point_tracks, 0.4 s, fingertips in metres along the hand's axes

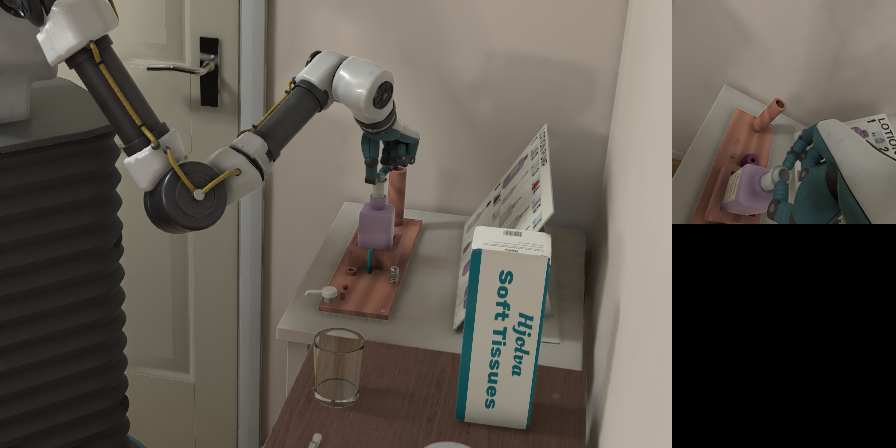R 73 -69 1819, -1 90 44, 45 -39 81, 6, tips 18 32 106, 18 60 108, 6 45 62, -10 43 55, -22 42 51. Base. Camera 823, 4 -91 -41
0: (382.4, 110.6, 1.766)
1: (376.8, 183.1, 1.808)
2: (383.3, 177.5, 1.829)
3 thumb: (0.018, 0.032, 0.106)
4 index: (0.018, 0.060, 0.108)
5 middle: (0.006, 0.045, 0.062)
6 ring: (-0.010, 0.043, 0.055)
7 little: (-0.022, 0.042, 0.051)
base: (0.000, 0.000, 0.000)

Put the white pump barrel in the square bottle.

0: (382.7, 121.5, 1.773)
1: (377.2, 192.9, 1.817)
2: (382.3, 188.5, 1.834)
3 thumb: (0.018, 0.037, 0.104)
4 index: (0.019, 0.054, 0.106)
6 ring: (-0.010, 0.044, 0.055)
7 little: (-0.021, 0.041, 0.052)
